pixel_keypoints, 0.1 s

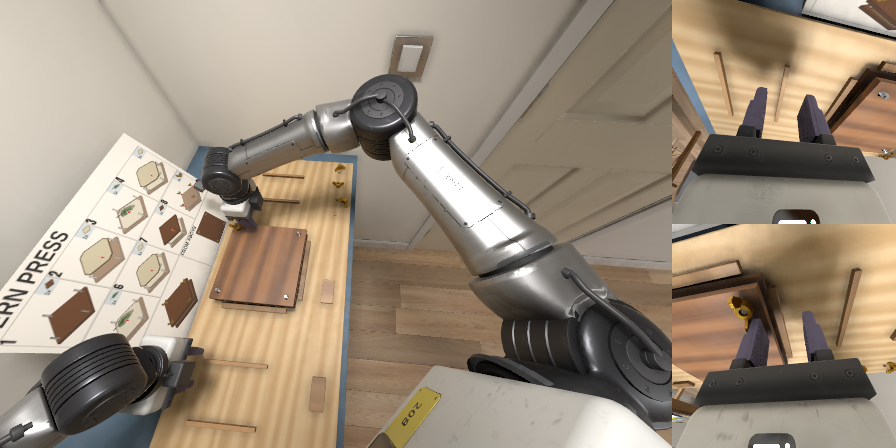R -229 -24 607, 0 47 88, 9 -88 47, 44. L -278 264 414, 0 48 88, 8 -88 47, 40. Base. Camera 603, 0 -48 -88

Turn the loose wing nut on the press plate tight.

R395456481409513480416478488 L298723498355683499342741499 B500500500
